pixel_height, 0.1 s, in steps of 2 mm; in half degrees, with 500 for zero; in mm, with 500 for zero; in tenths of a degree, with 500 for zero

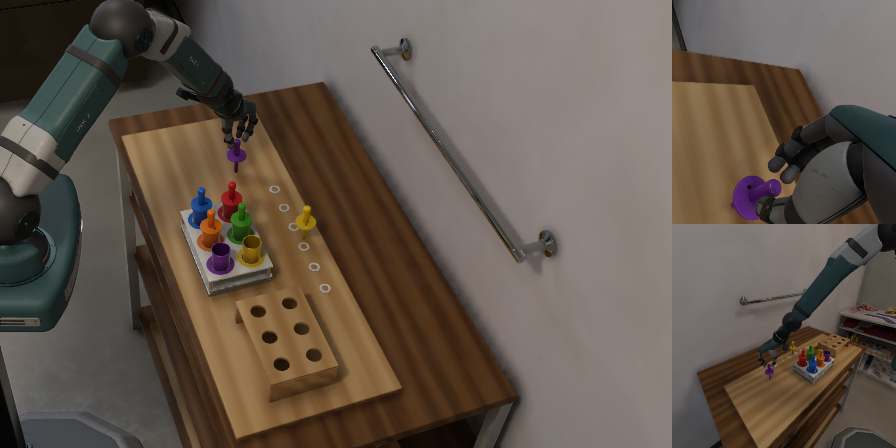R -74 1388 1559, -3 100 -4, 55 5 83, 24, tips 15 27 124, 24 66 125, 6 66 125. Base. Camera 2302, 8 72 69, 99 -10 0

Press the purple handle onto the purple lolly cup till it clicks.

R236145446500500500493t500504500i500496500m500496500 B500500500
